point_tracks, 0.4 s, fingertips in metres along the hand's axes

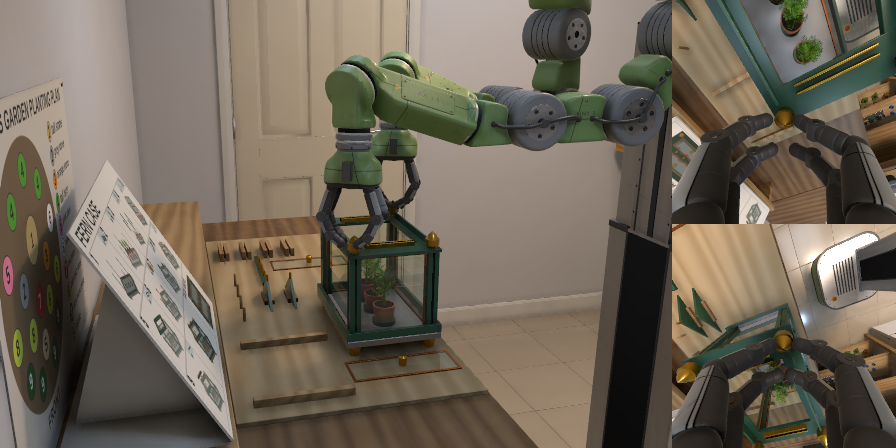R 115 -41 1333, 0 98 20, 100 2 -10, 15, tips 19 -14 143, 18 17 145, -18 8 141, -18 -8 141. L 26 27 1097, -2 98 19, 97 6 -25, 21, tips 19 17 144, 18 -20 146, -18 -14 143, -18 14 144. Base. Camera 550, -1 -96 -27
0: (393.0, 142.8, 1.309)
1: (383.0, 202.4, 1.335)
2: (400.6, 202.7, 1.331)
3 thumb: (0.019, -0.014, 0.143)
4 index: (0.018, 0.017, 0.145)
5 middle: (-0.018, 0.008, 0.141)
6 ring: (-0.018, -0.008, 0.141)
10: (352.3, 167.0, 1.074)
11: (362.9, 240.0, 1.092)
12: (338.7, 238.2, 1.102)
13 thumb: (0.019, 0.017, 0.144)
14 index: (0.018, -0.020, 0.146)
15 middle: (-0.018, -0.014, 0.143)
16 ring: (-0.018, 0.014, 0.144)
base: (0.000, 0.000, 0.000)

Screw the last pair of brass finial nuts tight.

0: (395.8, 143.1, 1.312)
1: (393.4, 203.8, 1.326)
2: (403.9, 200.9, 1.349)
3 thumb: (0.018, -0.013, 0.143)
10: (355.8, 166.9, 1.075)
11: (369.1, 236.4, 1.111)
12: (349.7, 240.9, 1.087)
14 index: (0.018, -0.021, 0.146)
